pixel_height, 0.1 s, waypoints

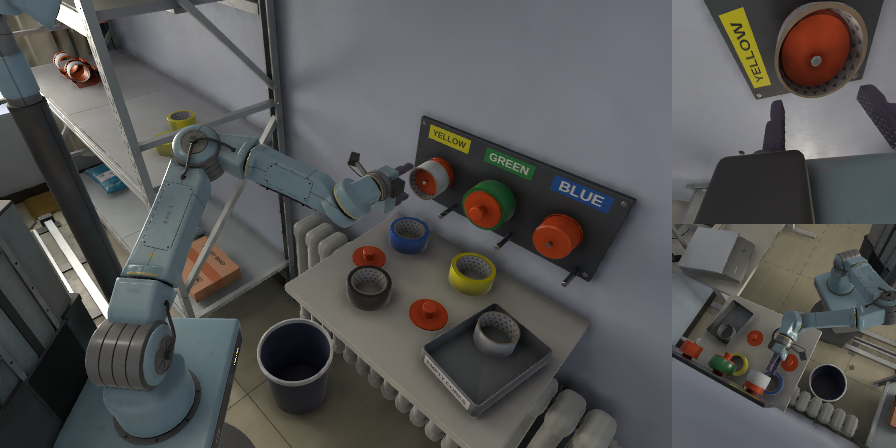R 166 506 816, 73 0 68, -1 100 1, 72. Base. Camera 746, 0 63 77, 100 -1 0

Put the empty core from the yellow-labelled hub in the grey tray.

R417169247499500500460 B500500500
